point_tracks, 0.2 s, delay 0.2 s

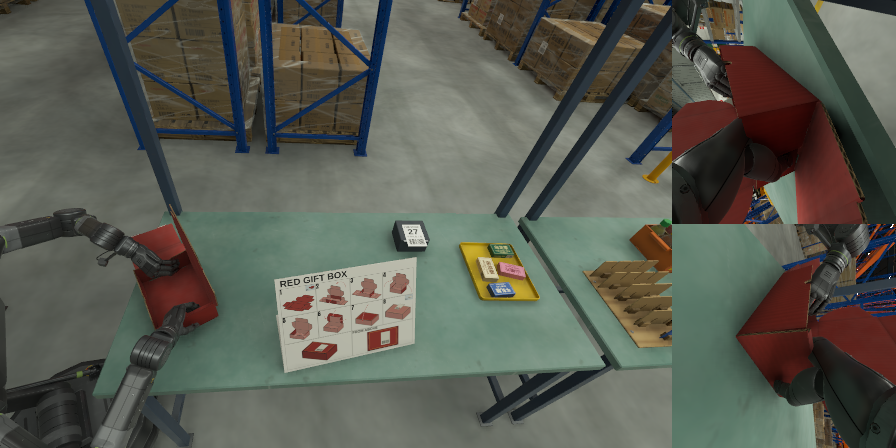R -439 306 1029, 41 28 87, -55 -69 48, 6, tips 17 40 124, 21 60 124, 4 61 124, -13 62 121, -28 64 109. L -574 154 1166, 50 14 85, -53 -72 44, 0, tips 15 -41 123, 21 -54 127, 3 -51 123, -12 -49 120, -27 -50 108. Base. Camera 1014, 9 -70 -71
0: (160.3, 320.7, 0.924)
1: (195.2, 325.1, 1.022)
2: (192.3, 318.1, 1.035)
3: (0.017, 0.040, 0.124)
4: (0.021, 0.060, 0.124)
5: (0.004, 0.061, 0.124)
6: (-0.013, 0.062, 0.121)
7: (-0.028, 0.064, 0.109)
10: (137.4, 265.6, 1.064)
11: (171.0, 264.4, 1.170)
12: (172.8, 268.8, 1.161)
13: (0.015, -0.041, 0.123)
14: (0.021, -0.054, 0.127)
15: (0.003, -0.051, 0.123)
16: (-0.012, -0.049, 0.120)
17: (-0.027, -0.050, 0.108)
base: (0.000, 0.000, 0.000)

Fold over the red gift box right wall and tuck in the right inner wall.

0: (163.3, 315.1, 0.925)
1: (195.2, 323.2, 1.022)
2: (192.9, 318.1, 1.032)
3: (0.021, 0.077, 0.101)
4: (0.020, 0.047, 0.118)
5: (0.004, 0.053, 0.121)
6: (-0.012, 0.057, 0.120)
7: (-0.027, 0.061, 0.109)
10: (139.5, 267.5, 1.071)
11: (172.2, 266.4, 1.179)
12: (174.0, 270.9, 1.170)
13: (0.021, -0.078, 0.101)
14: (0.019, -0.027, 0.113)
15: (0.004, -0.044, 0.120)
16: (-0.011, -0.047, 0.119)
17: (-0.026, -0.050, 0.108)
